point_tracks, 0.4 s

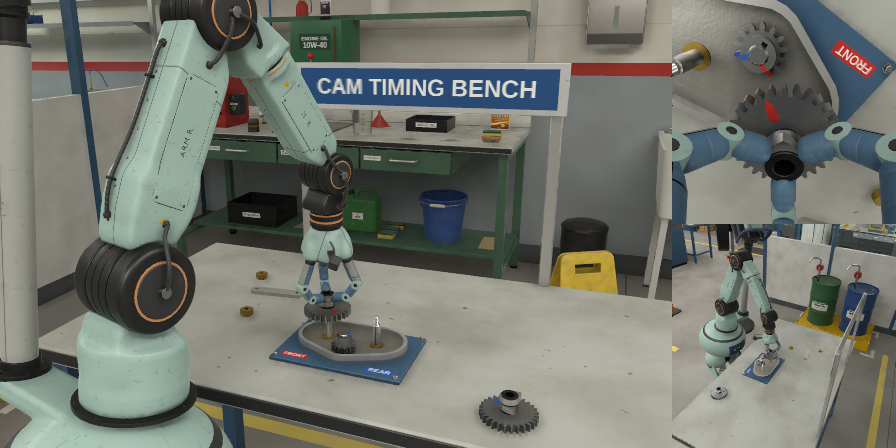R -16 142 1211, 1 94 35, -93 -12 34, 21, tips 0 -18 131, 15 9 131, -18 10 132. Base. Camera 581, -2 -96 -29
0: (325.8, 239.5, 1.168)
1: (337.0, 300.4, 1.204)
2: (316.5, 296.9, 1.218)
3: (0.000, -0.018, 0.131)
4: (0.015, 0.009, 0.131)
5: (-0.018, 0.010, 0.132)
base: (0.000, 0.000, 0.000)

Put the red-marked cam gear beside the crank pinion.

0: (326.0, 244.9, 1.172)
1: (333.5, 304.8, 1.210)
2: (320.5, 302.6, 1.218)
3: (0.000, -0.005, 0.122)
4: (-0.005, -0.001, 0.115)
5: (0.005, -0.001, 0.113)
